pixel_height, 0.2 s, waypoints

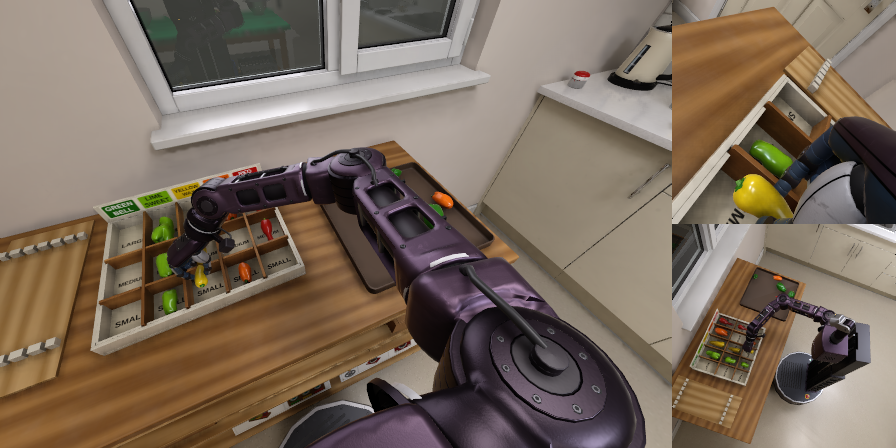R -302 497 289, -1 100 0, -90 -1 -43, 8, tips 13 24 104, 13 53 105, 5 38 53, -8 35 48, -18 35 43. Base. Head -34 49. Camera 582, 0 75 66, 100 0 0

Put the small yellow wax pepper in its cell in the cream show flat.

R198273085500500500492t501512496i502488496m500500501r500499501l500500500 B500500500
